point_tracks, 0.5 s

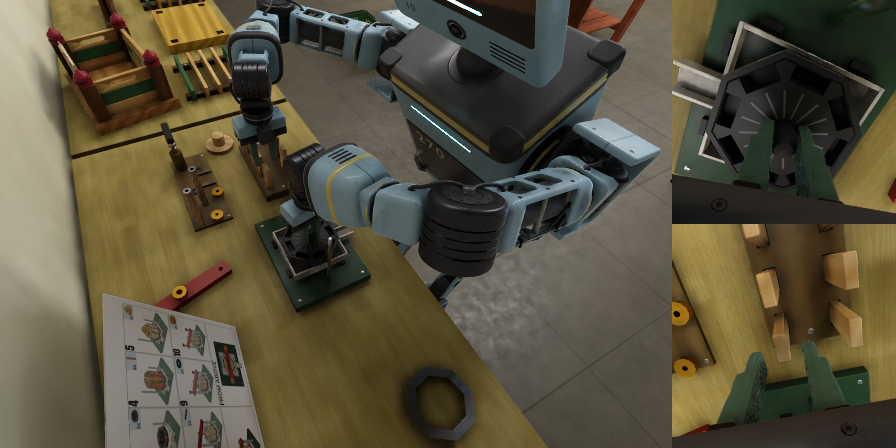R -176 -163 910, -3 61 79, 88 -35 31, 32. L -58 25 830, -4 61 79, -78 47 -40, 19. Base. Camera 1566, 3 -61 -79
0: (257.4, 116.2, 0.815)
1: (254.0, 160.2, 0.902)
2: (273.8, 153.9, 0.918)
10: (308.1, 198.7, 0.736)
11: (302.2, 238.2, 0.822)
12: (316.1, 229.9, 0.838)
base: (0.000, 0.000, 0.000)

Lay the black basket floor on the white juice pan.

0: (257.4, 116.1, 0.815)
1: (254.0, 160.1, 0.902)
2: (273.8, 153.8, 0.918)
10: (308.4, 202.2, 0.744)
11: (305.7, 238.9, 0.835)
12: (313.0, 234.6, 0.843)
